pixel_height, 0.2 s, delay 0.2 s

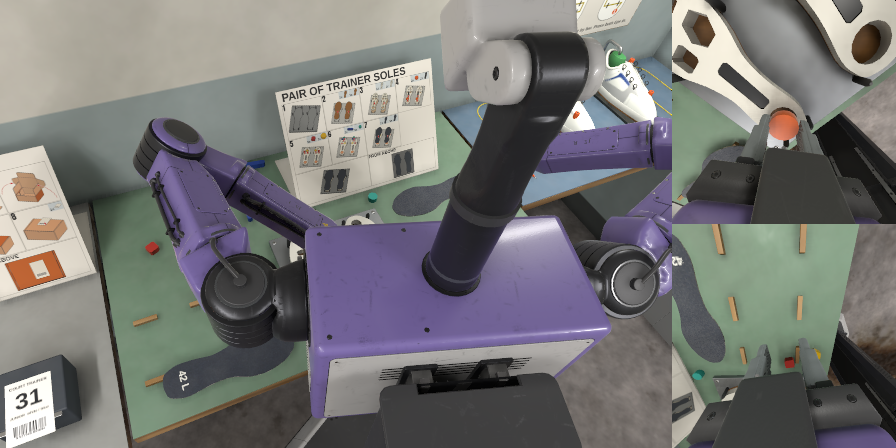R 376 846 667, 0 100 0, 55 0 -84, 42. L 57 906 474, 0 100 0, 85 0 -53, 40. Base. Camera 968, 4 79 61, 100 -5 0

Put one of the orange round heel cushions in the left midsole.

R480222122 L339308057500500500490 B500500500
